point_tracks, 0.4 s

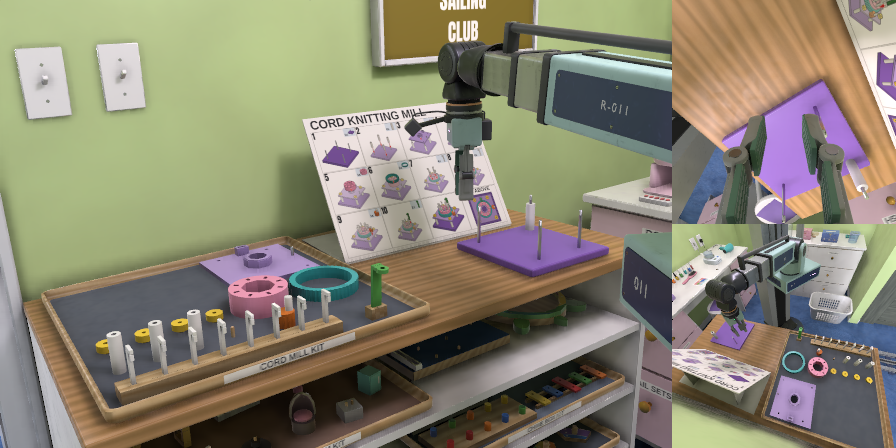R 236 -64 1183, 6 96 28, 2 -28 96, 32. Base. Camera 421, -5 -96 -28
0: (463.0, 123.1, 1.149)
1: (465.5, 191.8, 1.158)
2: (460.7, 185.2, 1.208)
base: (0.000, 0.000, 0.000)

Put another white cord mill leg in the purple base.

0: (407.6, 136.8, 1.076)
1: (410.4, 210.0, 1.085)
2: (407.7, 202.3, 1.134)
